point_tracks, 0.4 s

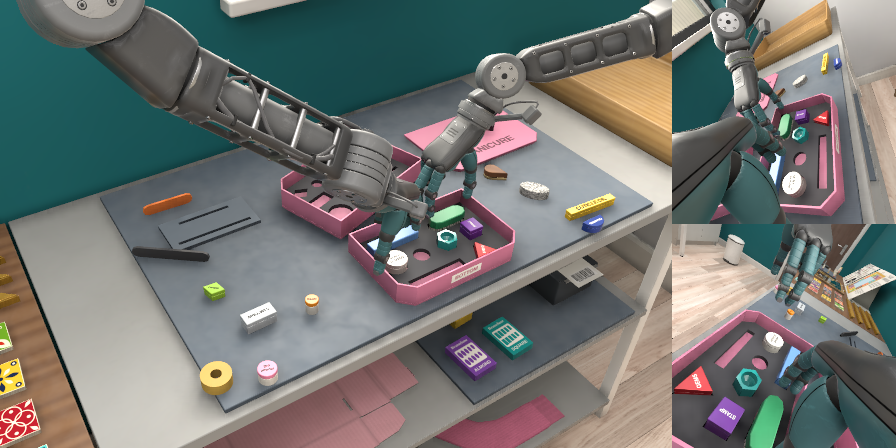R 190 -41 1195, 2 81 58, -85 33 -42, 74, tips 15 2 124, 24 91 126, 6 91 125, -10 40 66. L 87 28 1017, 0 77 64, -47 57 -68, 96, tips 15 9 124, 24 -103 125, 7 -103 125, -10 -40 66. Base. Camera 1560, 0 -77 -64
0: (451.5, 136.8, 1.125)
1: (467.3, 190.4, 1.215)
2: (424.6, 207.5, 1.176)
3: (0.015, 0.002, 0.124)
4: (0.024, 0.091, 0.126)
5: (0.006, 0.091, 0.125)
6: (-0.010, 0.040, 0.066)
10: (399.9, 175.3, 0.940)
11: (377.8, 266.4, 0.978)
12: (410.4, 219.6, 1.057)
13: (0.015, 0.009, 0.124)
14: (0.024, -0.103, 0.125)
15: (0.007, -0.103, 0.125)
16: (-0.010, -0.040, 0.066)
base: (0.000, 0.000, 0.000)

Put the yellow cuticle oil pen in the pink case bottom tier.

0: (436.2, 143.1, 1.110)
1: (453.3, 197.0, 1.199)
2: (409.7, 214.5, 1.160)
3: (0.015, 0.003, 0.124)
6: (-0.010, 0.041, 0.066)
10: (380.0, 183.6, 0.926)
11: (358.3, 275.8, 0.963)
12: (392.9, 227.7, 1.042)
base: (0.000, -0.029, 0.000)
